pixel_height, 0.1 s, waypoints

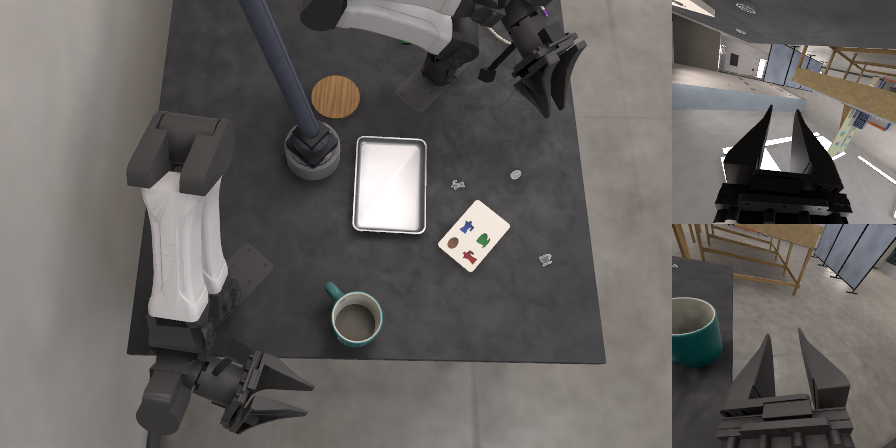R -47 798 -6, 91 24 -34, -20 -46 -86, 36. L 368 823 467, 49 24 -84, 85 10 52, 29. Camera 927, 0 95 30, 100 0 0

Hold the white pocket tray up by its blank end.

R325374150486491515500 L541129094518527497501
